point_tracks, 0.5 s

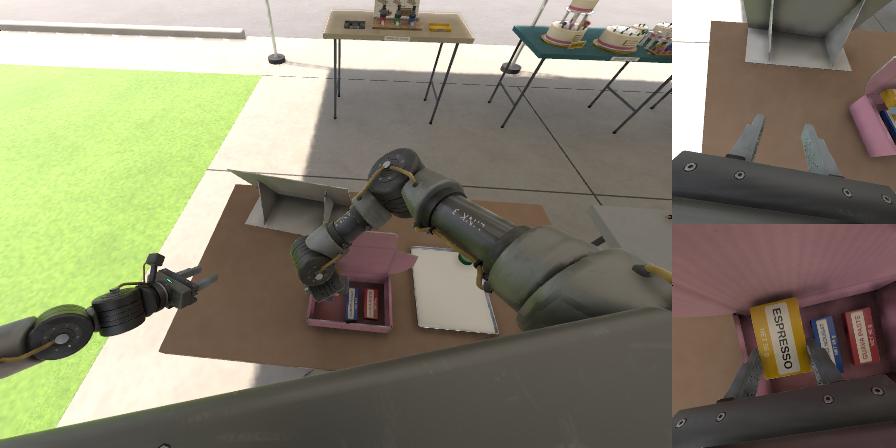R -17 189 758, 4 28 96, 100 7 -7, 54. L -364 140 683, 31 -16 94, 91 34 -25, 48. Base. Head -10 54. Camera 1615, 0 -59 -81
0: (326.4, 282.3, 0.643)
1: (317.5, 283.1, 0.761)
2: (341.3, 285.2, 0.756)
10: (162.0, 291.3, 0.571)
11: (213.6, 278.1, 0.675)
12: (194.7, 268.5, 0.692)
base: (0.000, 0.000, 0.000)
head: (-0.175, 0.944)

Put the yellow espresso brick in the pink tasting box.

0: (327.6, 291.7, 0.696)
1: (319.4, 290.9, 0.813)
2: (340.6, 292.9, 0.809)
10: (162.2, 291.4, 0.570)
11: (213.8, 278.1, 0.674)
12: (194.9, 268.6, 0.691)
head: (-0.173, 0.943)
